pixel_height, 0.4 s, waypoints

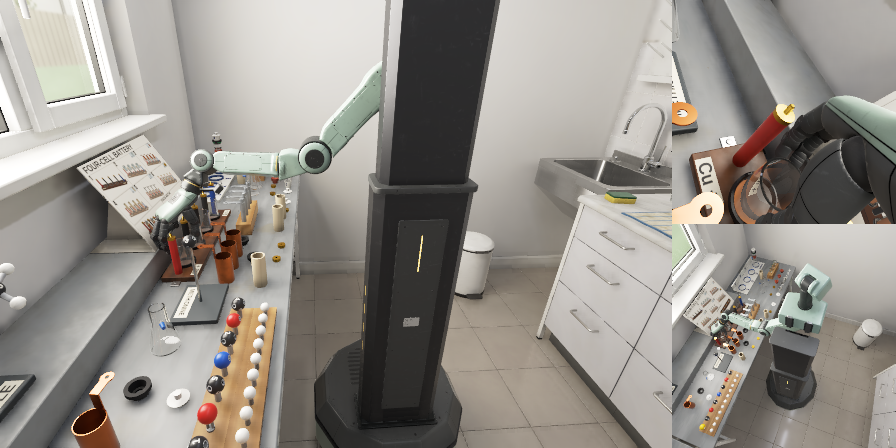R -478 537 965, 0 100 0, -72 -1 -69, 65, tips 19 13 149, 31 97 150, 8 98 151, -13 50 73. Base. Camera 627, 0 44 90, 100 -1 0

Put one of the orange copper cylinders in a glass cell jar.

R179236111500499500496t500503500i501500500m500499499r500499507 B499500500
